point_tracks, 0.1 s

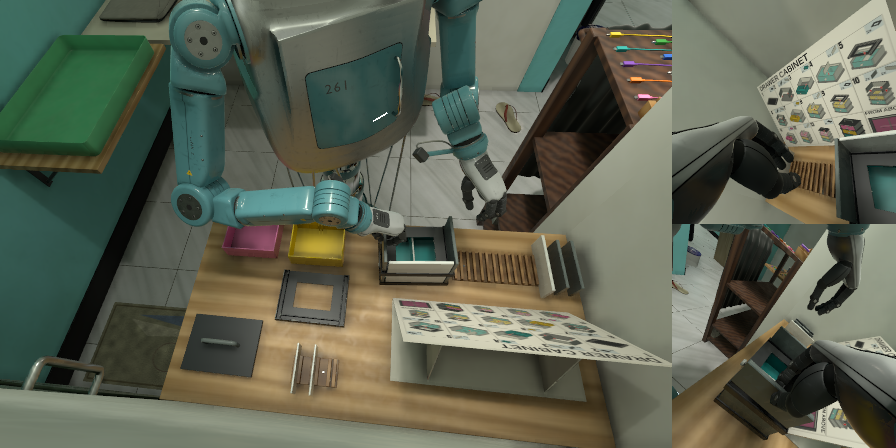R 114 31 811, 9 43 90, 100 -1 -9, 2, tips 15 38 124, 20 55 126, 4 55 125. L 298 -30 739, 15 51 84, -61 -62 49, 16, tips 15 -31 124, 21 -62 125, 4 -62 125. Base. Camera 878, -6 -48 -88
0: (386.2, 213.0, 0.702)
1: (379.3, 236.4, 0.812)
2: (388.8, 236.3, 0.810)
3: (0.015, 0.038, 0.124)
4: (0.020, 0.055, 0.126)
5: (0.004, 0.055, 0.125)
10: (487.9, 172.8, 0.638)
11: (468.7, 203.7, 0.748)
12: (482.5, 214.0, 0.730)
13: (0.015, -0.031, 0.124)
14: (0.021, -0.062, 0.125)
15: (0.004, -0.062, 0.125)
base: (0.000, 0.000, 0.000)

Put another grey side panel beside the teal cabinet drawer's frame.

0: (386.3, 214.5, 0.707)
1: (379.8, 237.6, 0.816)
2: (388.5, 237.5, 0.814)
3: (0.017, 0.052, 0.119)
4: (0.020, 0.043, 0.121)
5: (0.004, 0.050, 0.122)
10: (487.9, 172.6, 0.638)
11: (468.6, 203.5, 0.748)
12: (482.5, 213.9, 0.730)
15: (0.004, -0.063, 0.125)
